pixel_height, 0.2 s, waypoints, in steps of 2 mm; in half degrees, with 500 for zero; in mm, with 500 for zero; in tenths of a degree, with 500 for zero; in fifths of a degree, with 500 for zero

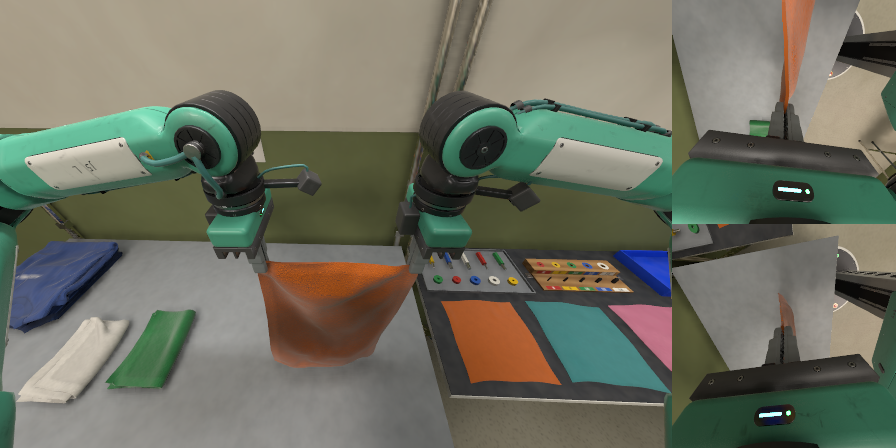R 131 288 240, -1 100 -1, -1 -1 -100, 3. L -124 287 241, 0 100 0, -1 0 -100, 3. Base. Head 0 40. Camera 1545, 0 64 76, 100 0 0

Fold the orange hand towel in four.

R416258634500500500497 L259258634500500500497 B500500500
